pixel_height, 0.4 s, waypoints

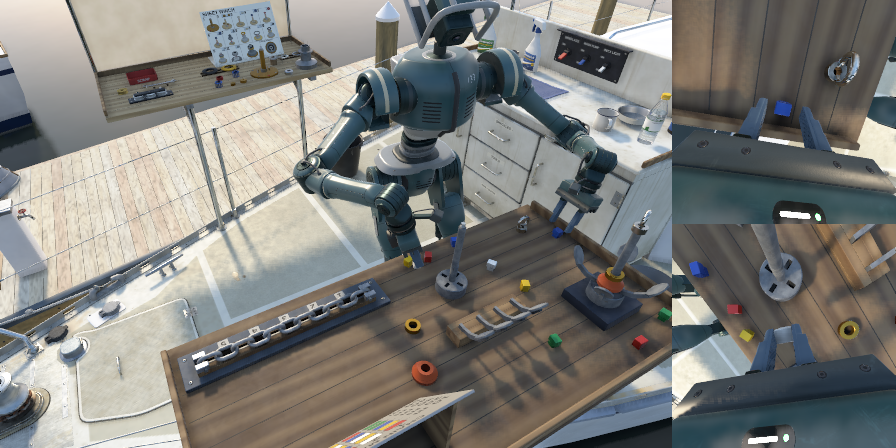R 182 795 799, 36 93 3, 8 0 -100, 23. L 643 860 998, -29 95 -13, -44 -1 90, 46. Base. Camera 913, -2 64 76, 100 3 0

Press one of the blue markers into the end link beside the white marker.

R416258118500499500478 L558228029500501500491 B500500500
